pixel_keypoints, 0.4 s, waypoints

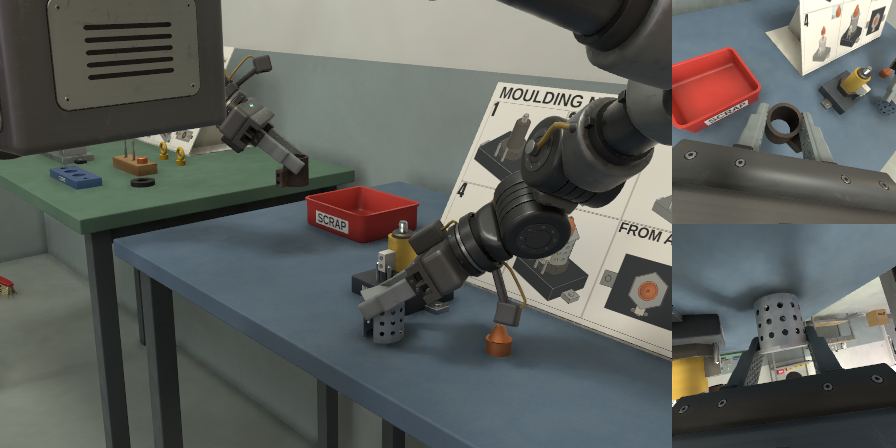R 52 89 921, -75 48 46, -37 27 -89, 51. L -60 -97 1194, 78 61 9, -12 28 -95, 38. Base. Camera 395, -1 -96 -28

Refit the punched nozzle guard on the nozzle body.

R628438479551504476535526485 L399333500459407515462403485 B500500500
